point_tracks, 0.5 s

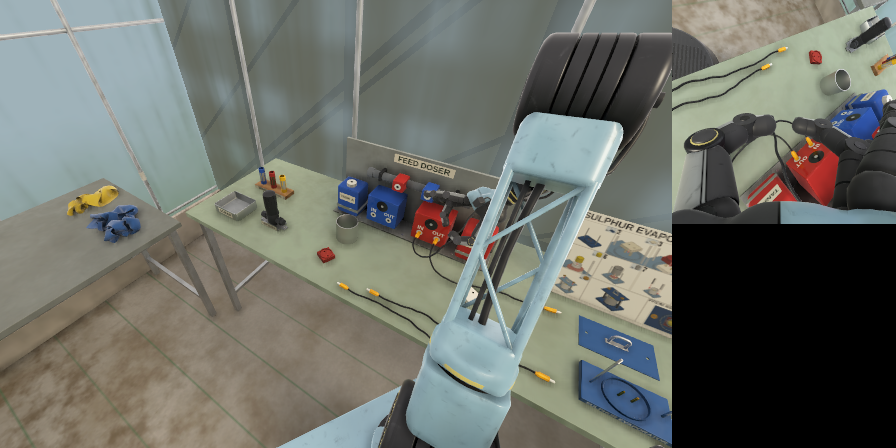R 340 19 880, -64 52 57, -31 -85 42, 19, tips 0 -22 158, 30 124 157, 0 20 160, -30 122 159. Base. Head -23 41. Camera 1704, 0 -76 -65
0: (482.7, 207.8, 0.812)
1: (449.2, 234.7, 0.872)
2: (443.1, 223.7, 0.888)
3: (0.000, -0.022, 0.158)
4: (0.030, 0.124, 0.157)
5: (0.000, 0.020, 0.160)
6: (-0.030, 0.122, 0.159)
base: (0.000, 0.000, 0.000)
head: (-0.403, 0.713)

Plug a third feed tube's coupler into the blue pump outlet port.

0: (446.5, 210.5, 0.836)
1: (433.2, 244.1, 0.899)
2: (421.7, 237.8, 0.909)
6: (-0.030, 0.126, 0.156)
